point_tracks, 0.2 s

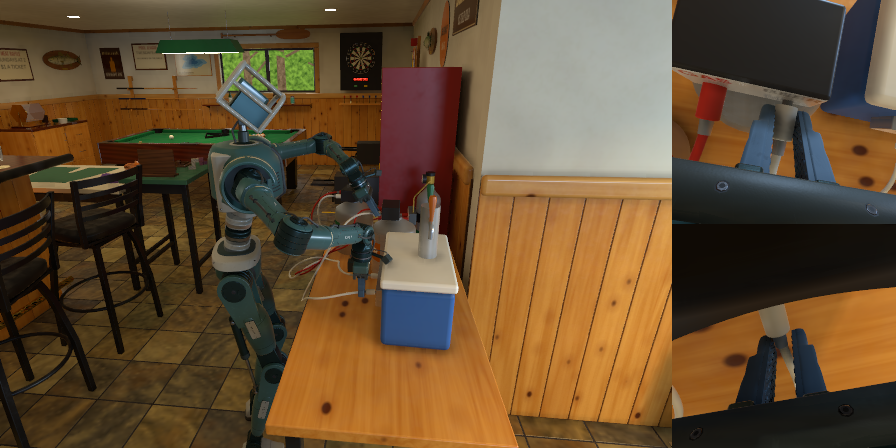R 85 223 1360, 2 93 36, -15 36 -92, 15. L 160 -47 1622, 52 82 23, -15 35 -92, 18. Base. Camera 1605, -1 -93 -36
0: (360.8, 257.8, 1.317)
1: (361.2, 287.8, 1.377)
2: (360.2, 293.2, 1.344)
10: (360.0, 185.6, 1.594)
11: (375.2, 212.8, 1.604)
12: (375.8, 209.6, 1.639)
base: (0.000, 0.000, 0.000)

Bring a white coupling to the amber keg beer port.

0: (362.9, 257.9, 1.316)
1: (363.2, 287.9, 1.376)
2: (362.2, 293.3, 1.343)
10: (360.9, 185.2, 1.593)
11: (376.7, 211.4, 1.610)
12: (377.0, 209.7, 1.629)
